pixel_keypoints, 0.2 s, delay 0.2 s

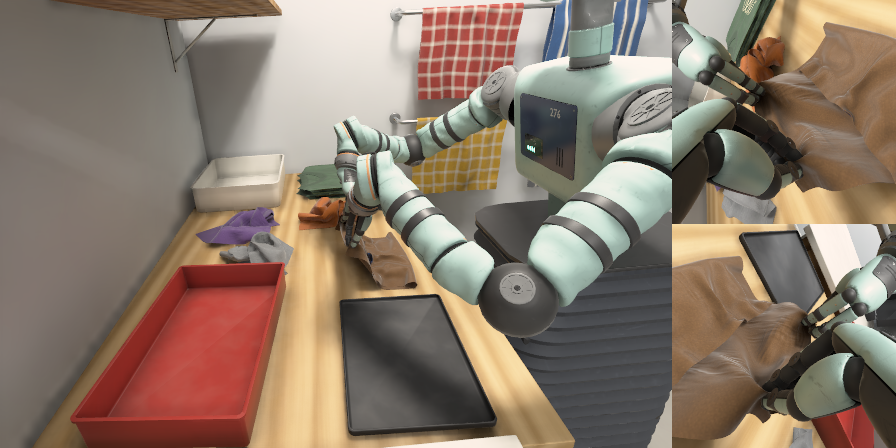R 25 -14 921, -19 90 39, 12 42 -90, 0, tips 12 32 105, 18 40 105, 5 41 106. L 36 40 810, -20 90 38, 12 41 -90, 0, tips 13 -37 102, 19 -45 104, 4 -45 104. Base. Camera 1258, -5 -90 -43

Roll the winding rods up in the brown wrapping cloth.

R533411499518479497519485497t504529486i498482490m499490494 L544439498527522497525516497t502480490i497513494m500505498 B500500500
